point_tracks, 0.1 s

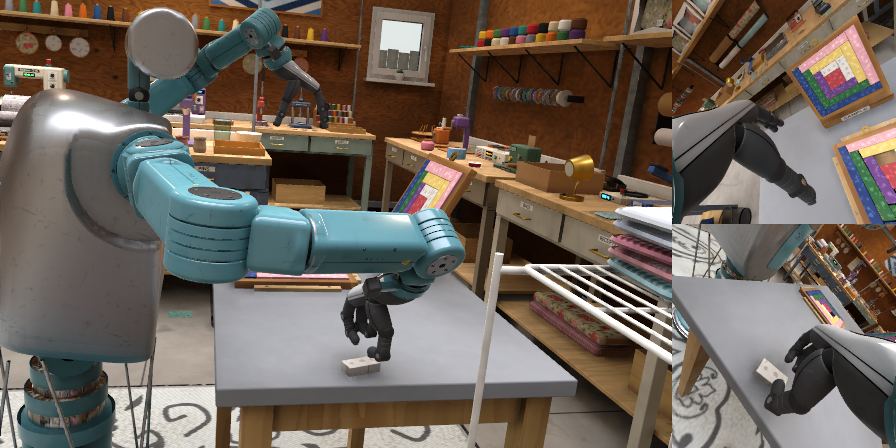R 41 188 898, -8 97 23, -48 -24 84, 19, tips 17 23 106, 17 71 108, 6 44 74. L -79 -231 1397, -8 97 23, -87 4 -48, 96, tips 15 12 123, 21 -106 124, 4 -106 125. Base. Camera 411, 8 -97 -23
0: (370.9, 273.9, 0.870)
1: (370.0, 357.5, 0.882)
2: (356.1, 346.2, 0.915)
3: (0.017, 0.023, 0.106)
4: (0.017, 0.071, 0.108)
5: (0.006, 0.044, 0.074)
10: (304.1, 67.3, 1.370)
11: (276.9, 120.4, 1.369)
12: (322.9, 122.5, 1.425)
13: (0.015, 0.012, 0.123)
14: (0.021, -0.106, 0.124)
15: (0.004, -0.106, 0.125)
base: (0.000, 0.000, 0.000)

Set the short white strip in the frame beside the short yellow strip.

0: (370.0, 284.5, 0.875)
1: (369.0, 367.7, 0.886)
2: (355.1, 356.3, 0.919)
10: (304.1, 67.3, 1.370)
11: (277.0, 120.4, 1.369)
12: (322.9, 122.5, 1.425)
